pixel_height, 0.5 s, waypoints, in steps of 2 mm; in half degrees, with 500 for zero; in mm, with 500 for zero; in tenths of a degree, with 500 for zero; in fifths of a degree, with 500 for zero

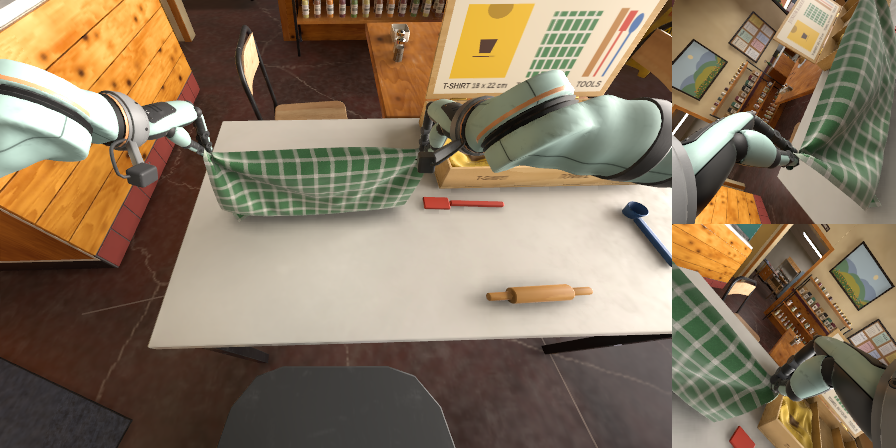R 152 293 341, 0 96 28, -11 -28 95, 0, tips 11 33 104, 17 36 103, 4 41 106. L -223 293 337, 0 96 28, -46 25 -85, 0, tips 13 -33 106, 18 -42 105, 3 -39 106. Base. Head 0 46. Camera 1282, 0 85 53, 100 0 0

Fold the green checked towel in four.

R421203461477500499500t503514495i499494498m501493496 L209204461477501500501t501481493i499512495m501506497 B500501500
